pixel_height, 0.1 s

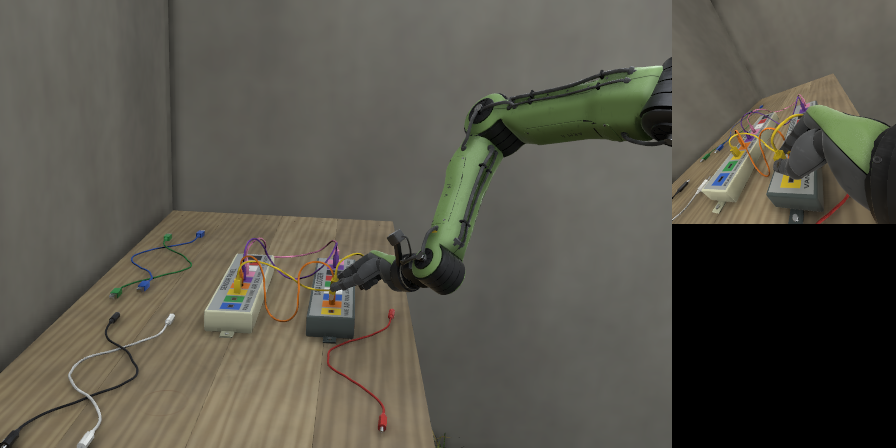R 24 443 1175, -84 52 13, 11 -8 99, 3, tips 16 35 125, 15 60 127, 7 45 62, -10 44 55. Base. Camera 543, 1 27 96, 100 -4 0

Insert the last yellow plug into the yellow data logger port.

R336288089498497496497t501516495i503481494m500500500r500500500 B500500500
